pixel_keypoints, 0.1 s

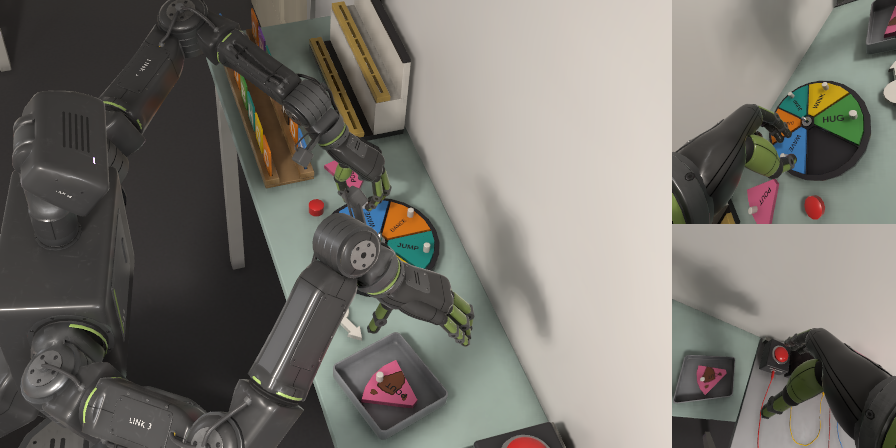R 111 137 1408, -3 65 76, 100 -4 6, 96, tips 15 -12 123, 21 106 124, 4 106 125, -13 107 122, -28 104 102. L 42 -45 1881, -3 65 76, -97 -20 13, 26, tips 15 -26 124, 24 -67 125, 6 -68 125, -10 -40 66, -21 -39 60. Camera 1478, 2 -65 -76

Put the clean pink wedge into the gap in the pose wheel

R588567500538651500621645500 L522359519509427518530432518t500500500i500500500m500500500r500500500l500500500
